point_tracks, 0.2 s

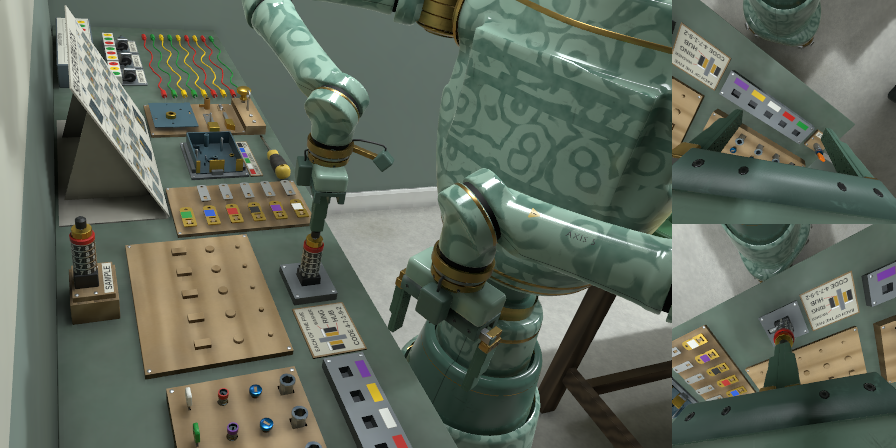R -31 -2 1001, -15 81 57, 16 58 -80, 0. L 120 156 772, -15 81 56, 68 50 -53, 110. Base. Camera 688, 15 -81 -56
0: (327.0, 157.0, 0.933)
1: (315.3, 217.9, 1.009)
2: (317.0, 225.1, 0.993)
10: (456.3, 274.7, 0.705)
11: (473.1, 381.2, 0.738)
12: (393.1, 318.2, 0.807)
base: (0.000, 0.000, 0.000)

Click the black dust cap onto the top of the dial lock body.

0: (327.1, 159.5, 0.936)
1: (315.4, 220.2, 1.012)
2: (317.0, 227.4, 0.996)
10: (456.3, 274.8, 0.705)
11: (473.1, 381.3, 0.737)
12: (393.0, 318.2, 0.807)
